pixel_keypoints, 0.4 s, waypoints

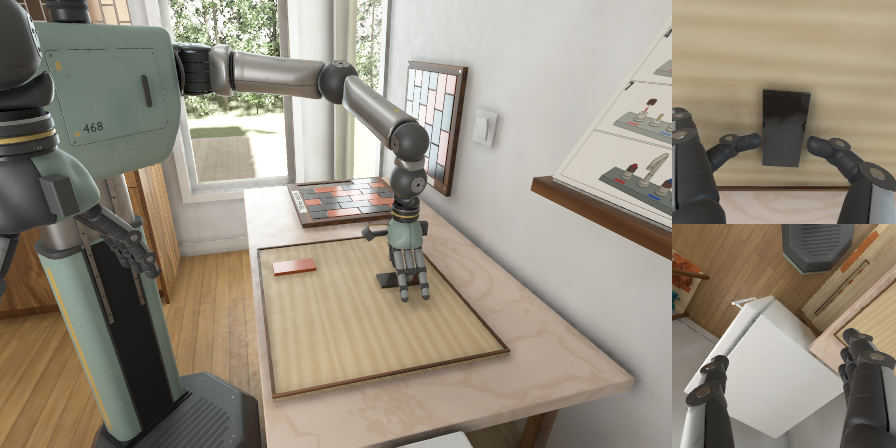R -267 70 384, 0 90 44, 51 -38 77, 126, tips 0 -75 145, 23 74 147, 0 74 147, -23 74 147. L 150 117 889, 0 90 44, -17 -44 88, 47, tips 0 33 129, 23 -101 131, 0 -31 131, -23 -101 130. Base. Camera 520, 0 -90 -44

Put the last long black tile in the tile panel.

R196434500 L566512510558568512568593505t500502503i500498498m500497503r500498498 B500500500
